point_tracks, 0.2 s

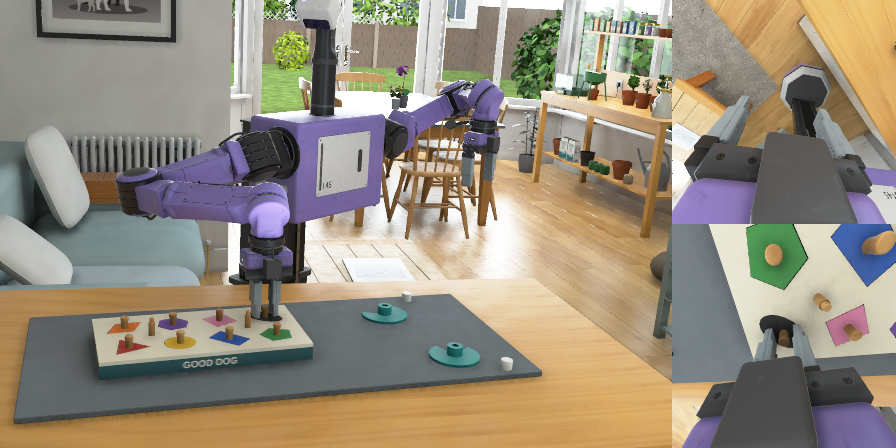R -141 169 1627, -5 96 26, -91 6 -41, 26. L 367 -118 2136, -5 96 26, -66 17 -74, 94. Base. Camera 658, 5 -96 -26
0: (265.4, 250.2, 1.596)
1: (274.6, 307.2, 1.636)
2: (252.4, 309.6, 1.617)
10: (481.3, 131.6, 2.104)
11: (464.9, 180.4, 2.094)
12: (488.2, 174.9, 2.178)
base: (0.000, 0.000, 0.000)

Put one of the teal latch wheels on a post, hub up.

0: (267.2, 239.5, 1.592)
1: (276.3, 296.7, 1.633)
2: (254.2, 299.3, 1.612)
10: (481.3, 131.6, 2.104)
11: (465.0, 180.4, 2.094)
12: (488.2, 174.9, 2.178)
